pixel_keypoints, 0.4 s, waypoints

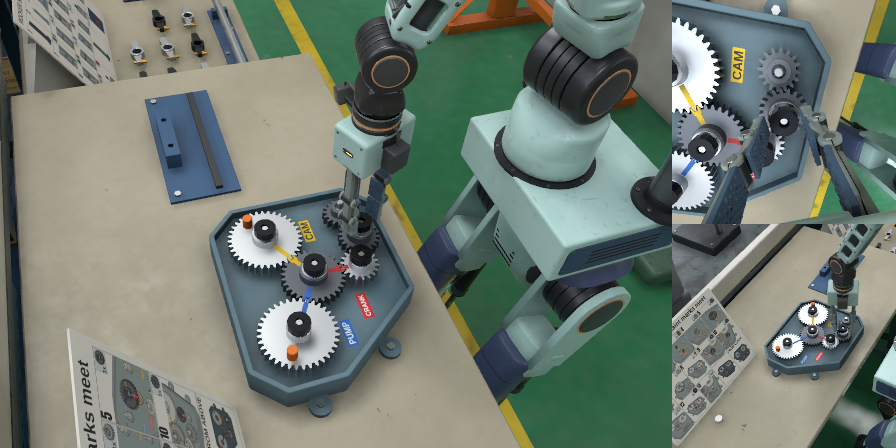R 39 -16 980, -7 65 76, 71 -50 49, 39. Base. Camera 828, 7 -65 -75

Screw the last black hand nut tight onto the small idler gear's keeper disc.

R534395500516493505534473495
